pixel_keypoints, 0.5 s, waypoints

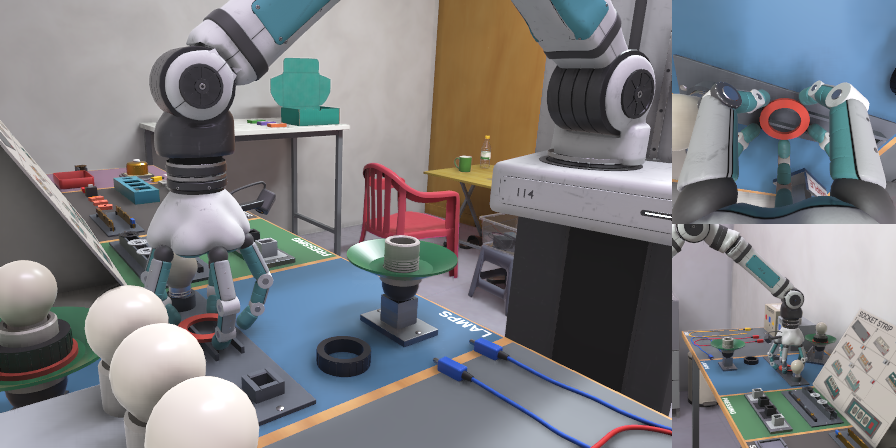R -144 107 586, -2 96 27, -2 27 -96, 64, tips 0 -40 146, 39 -13 146, 24 33 146, -24 33 146, -39 -13 146. Camera 289, 2 -96 -28

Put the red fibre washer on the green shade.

R363486500376625483362663519t500511497i487504497m492489497r508488497l513505497
